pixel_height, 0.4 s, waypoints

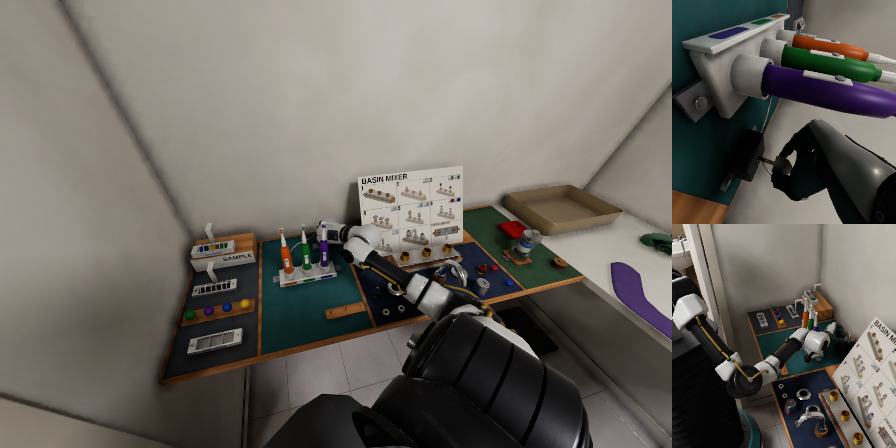R -35 566 628, -16 49 86, -99 -4 -16, 10, tips 15 28 124, 16 62 125, 7 45 63, -10 42 56, -22 42 51. Base. Head -44 39. Camera 636, 1 64 77, 100 -1 0

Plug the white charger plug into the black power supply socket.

R324232065500500500490t502517495i503484495m500499501r500500500l501500500 B500500500 E501500
